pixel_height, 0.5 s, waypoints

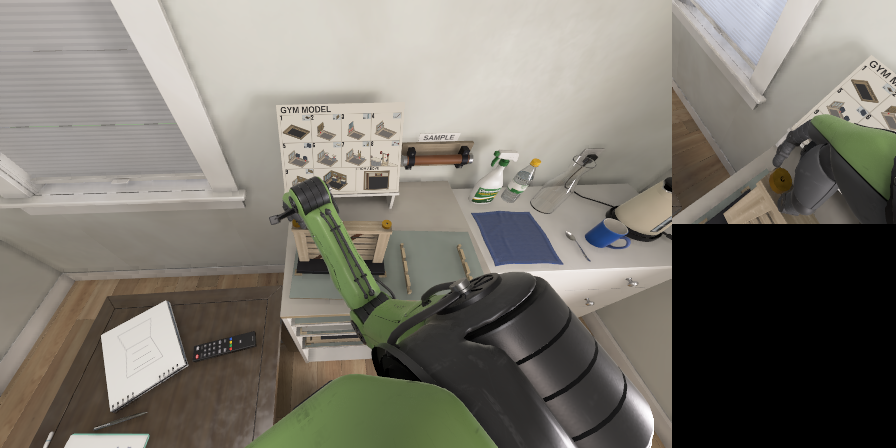R -114 560 449, -1 100 1, -43 -1 90, 15, tips 2 25 124, 28 67 125, 7 45 75, -10 41 68. Base. Head -33 52. Camera 791, 0 79 62, 100 0 0

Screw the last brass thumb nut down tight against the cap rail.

R296220231500500500485t501513500i500487499m500500499r500500500
